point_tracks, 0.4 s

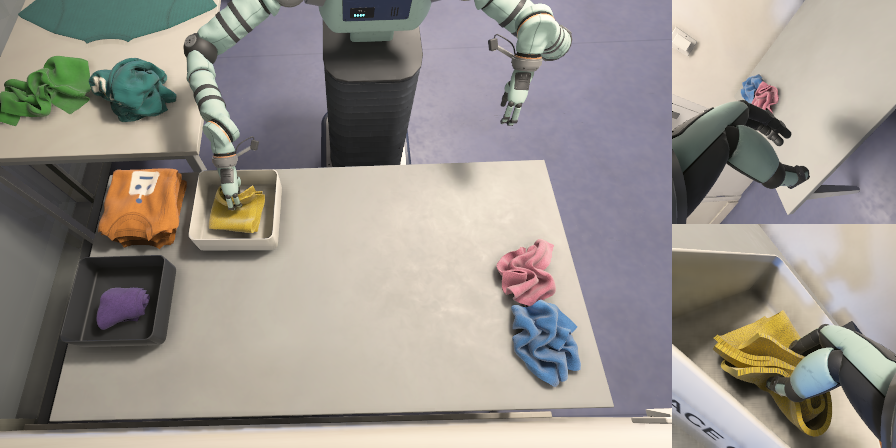R -273 -62 1148, 3 52 85, 2 85 -52, 6, tips 13 30 104, 18 48 105, 3 50 104. L 428 -285 1042, 3 34 94, 7 -94 34, 39, tips 13 -14 104, 18 -65 105, 3 -65 105. Base. Camera 1797, -3 -42 -91
0: (226.2, 174.1, 1.046)
1: (237.8, 197.0, 1.155)
2: (236.8, 204.8, 1.141)
3: (0.013, 0.030, 0.104)
4: (0.018, 0.048, 0.105)
5: (0.003, 0.050, 0.104)
10: (522.3, 78.9, 0.929)
11: (502.8, 101.0, 1.052)
12: (504.5, 120.7, 1.032)
13: (0.013, -0.014, 0.104)
14: (0.018, -0.065, 0.105)
15: (0.003, -0.065, 0.105)
base: (0.000, 0.000, 0.000)

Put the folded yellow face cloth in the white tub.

0: (226.6, 175.5, 1.048)
1: (237.8, 201.3, 1.152)
2: (236.9, 207.0, 1.141)
3: (0.015, 0.048, 0.097)
4: (0.016, 0.037, 0.101)
5: (0.004, 0.045, 0.102)
10: (522.3, 79.0, 0.929)
11: (502.8, 101.1, 1.052)
12: (504.5, 120.7, 1.032)
13: (0.013, -0.013, 0.104)
14: (0.018, -0.066, 0.105)
